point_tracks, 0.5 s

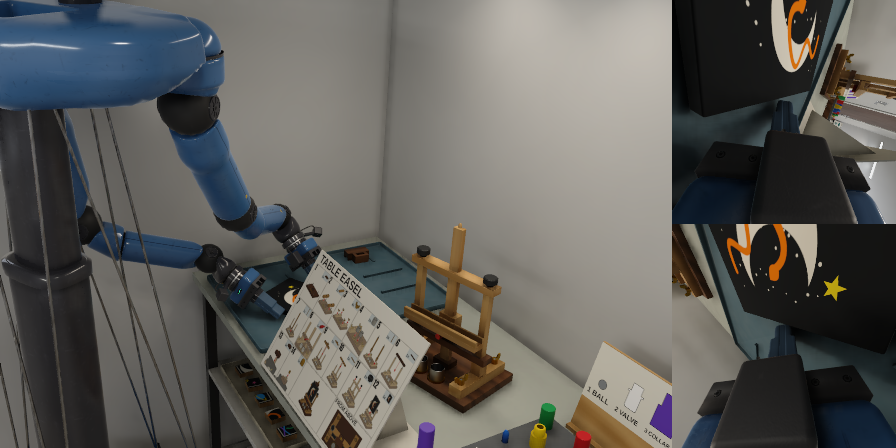R -38 165 1936, 56 83 -8, -61 47 64, 0. L -148 224 1791, 79 61 -4, 46 -64 -61, 0. Base. Camera 943, 3 -92 -40
0: (297.2, 246.8, 1.945)
1: (323.5, 281.3, 1.930)
2: (319.2, 284.3, 1.942)
10: (239.7, 282.1, 1.796)
11: (278.4, 308.6, 1.785)
12: (275.2, 313.0, 1.797)
base: (0.000, 0.000, 0.000)

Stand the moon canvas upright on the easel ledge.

0: (294.8, 248.3, 1.938)
1: (321.2, 283.0, 1.921)
2: (316.7, 286.2, 1.934)
10: (242.4, 280.7, 1.804)
11: (281.1, 307.0, 1.793)
12: (277.9, 311.4, 1.806)
